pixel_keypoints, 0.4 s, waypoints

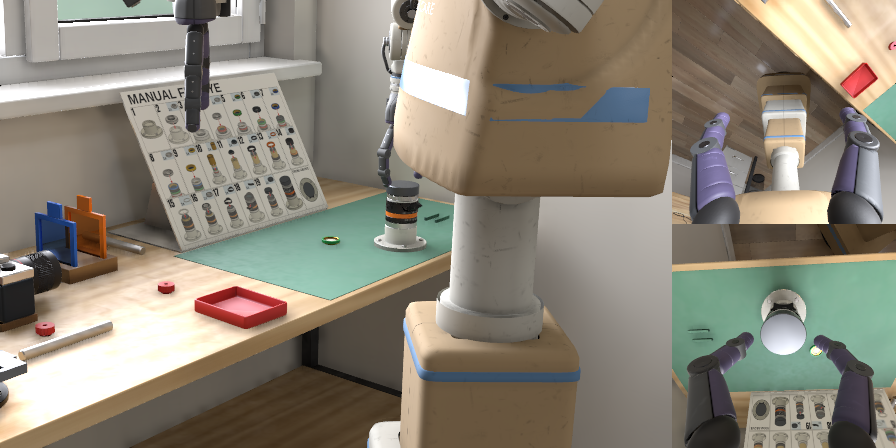R 120 -89 1905, -3 96 26, -67 18 -72, 72, tips 0 -44 147, 0 44 147. L -155 -130 1194, -3 96 26, -5 -26 96, 126, tips 0 75 146, 0 -74 147. Base. Camera 546, 3 -96 -26

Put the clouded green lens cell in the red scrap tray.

R570326500590416510540433489t500471500i500530500 L361164500366311500357343500 B501500500
